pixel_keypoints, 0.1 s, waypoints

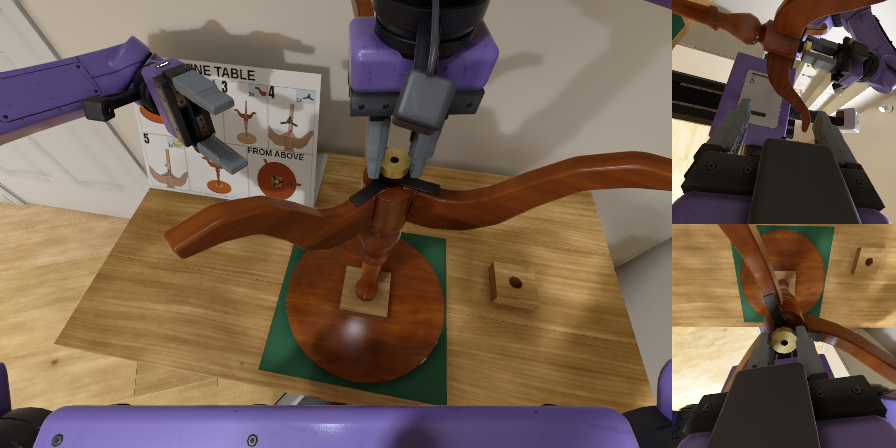R 58 -63 317, 1 53 85, 100 -2 1, 31. L -135 -108 395, 75 55 -36, 5 -60 -80, 80. Base. Head 0 58. Camera 639, 0 -53 -85

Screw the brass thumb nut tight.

R582218501546399507566408493 L336308501381312502399412502 B500500500 E497498
